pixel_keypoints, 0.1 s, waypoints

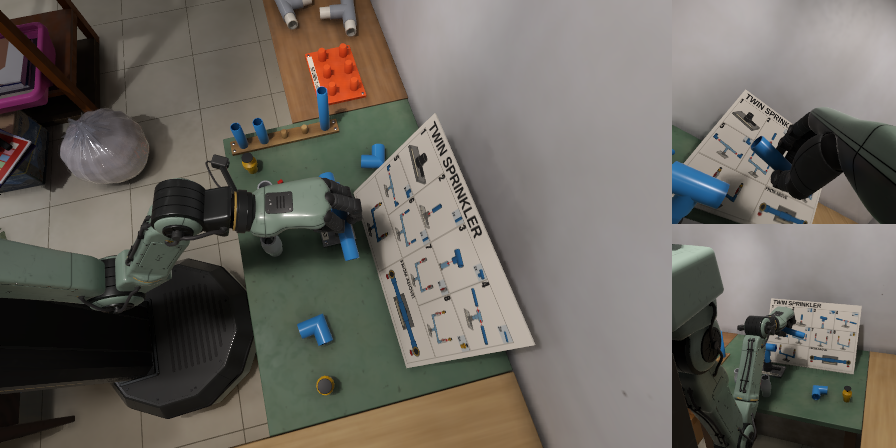R 6 -16 640, 57 25 79, 82 -27 -51, 20, tips 19 36 148, 31 74 150, 8 76 149, -14 52 68. Base. Camera 821, -2 -35 -94

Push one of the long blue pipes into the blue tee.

R467478579500516556512509570t502520494i498489496m500491496r500500500 B499500500
